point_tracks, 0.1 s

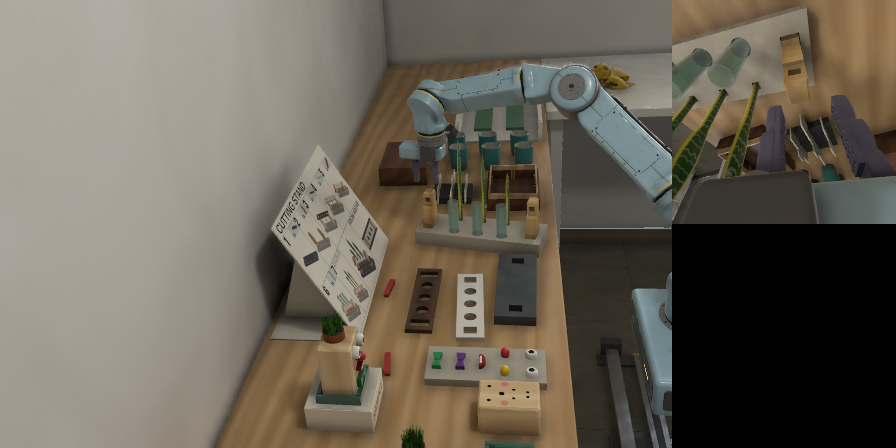R 235 -111 1900, 11 88 46, -91 -11 41, 37. Camera 959, -11 -88 -46
0: (430.2, 130.3, 1.845)
1: (444.2, 177.9, 1.888)
2: (421.5, 176.0, 1.912)

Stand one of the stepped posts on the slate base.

0: (430.6, 131.8, 1.847)
1: (444.4, 179.4, 1.890)
2: (421.6, 177.5, 1.913)
